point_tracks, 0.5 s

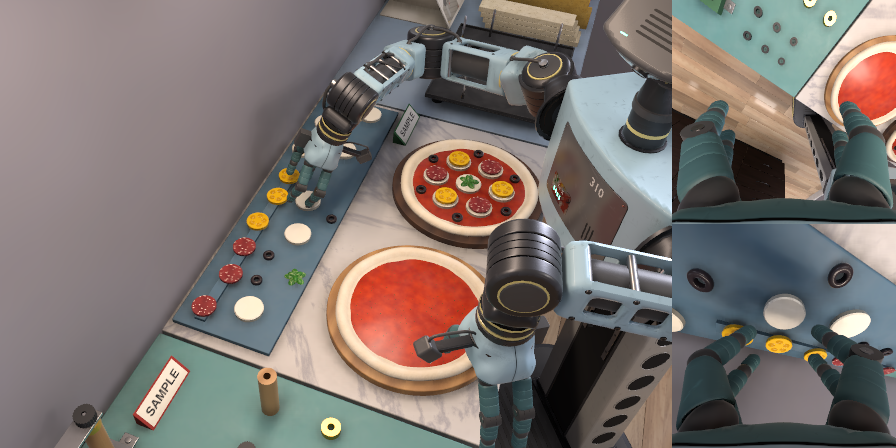R -67 -75 1302, -43 63 64, 6 73 -68, 56, tips 19 -36 131, 19 36 131, -19 36 131, -19 -36 131. L 166 189 779, -2 68 74, -22 -72 66, 112, tips 19 66 131, 19 -66 131, -19 -66 131, -19 66 131. Base. Camera 964, 2 -68 -73
0: (326.5, 139.1, 1.225)
1: (299.1, 170.2, 1.328)
2: (300.2, 198.0, 1.276)
3: (0.019, -0.036, 0.131)
4: (0.019, 0.036, 0.131)
5: (-0.019, 0.036, 0.131)
6: (-0.019, -0.036, 0.131)
10: (501.0, 329.6, 0.690)
11: (460.9, 340.7, 0.822)
12: (502.6, 442.7, 0.735)
13: (0.019, 0.066, 0.131)
14: (0.019, -0.066, 0.131)
15: (-0.019, -0.066, 0.131)
16: (-0.019, 0.066, 0.131)
base: (0.000, 0.000, 0.000)

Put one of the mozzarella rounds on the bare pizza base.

0: (326.4, 150.4, 1.245)
1: (299.4, 180.1, 1.348)
2: (300.6, 208.1, 1.295)
4: (0.019, 0.037, 0.131)
5: (-0.019, 0.037, 0.131)
6: (-0.019, -0.037, 0.131)
10: (500.9, 329.3, 0.691)
11: (460.8, 340.5, 0.822)
12: (502.4, 442.4, 0.735)
